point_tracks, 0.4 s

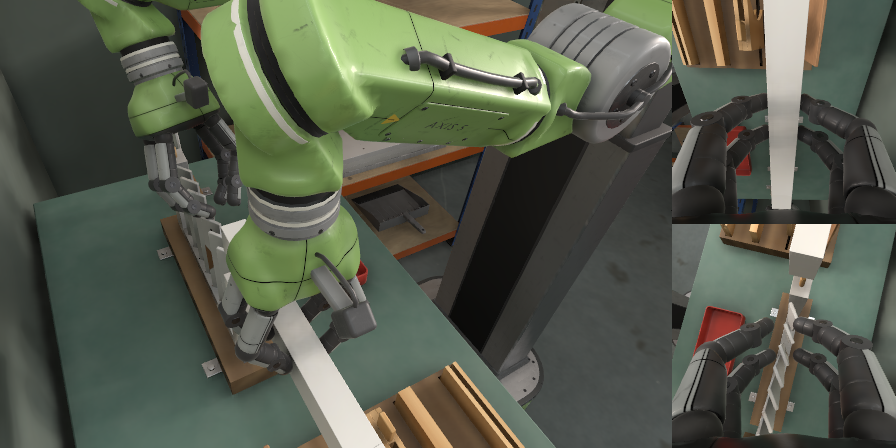R -148 -28 569, 31 89 34, -71 45 -54, 18, tips 18 -17 147, 18 17 146, -18 17 147, -18 -17 147. L -36 99 419, -6 72 69, -87 30 -39, 23, tips 18 19 146, 18 -20 145, -18 -20 145, -18 19 145. Base. Camera 613, 6 -72 -69
0: (169.2, 102.1, 0.528)
1: (225.0, 193.2, 0.579)
2: (198.2, 206.6, 0.559)
3: (0.018, -0.017, 0.147)
4: (0.018, 0.017, 0.146)
5: (-0.018, 0.017, 0.147)
6: (-0.018, -0.017, 0.147)
10: (293.6, 240.2, 0.336)
11: (271.7, 344.7, 0.410)
12: (315.3, 325.6, 0.427)
13: (0.018, 0.019, 0.146)
14: (0.018, -0.020, 0.145)
15: (-0.018, -0.020, 0.145)
16: (-0.018, 0.019, 0.145)
base: (0.000, 0.000, 0.000)

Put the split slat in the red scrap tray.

0: (174.9, 125.7, 0.552)
1: (227.9, 211.2, 0.604)
2: (202.0, 224.8, 0.583)
3: (0.018, -0.016, 0.147)
4: (0.018, 0.017, 0.147)
10: (292.8, 239.6, 0.335)
11: (279.0, 341.0, 0.412)
12: (307.3, 328.7, 0.423)
13: (0.018, 0.007, 0.141)
14: (0.018, -0.001, 0.139)
15: (-0.018, -0.001, 0.139)
16: (-0.018, 0.003, 0.139)
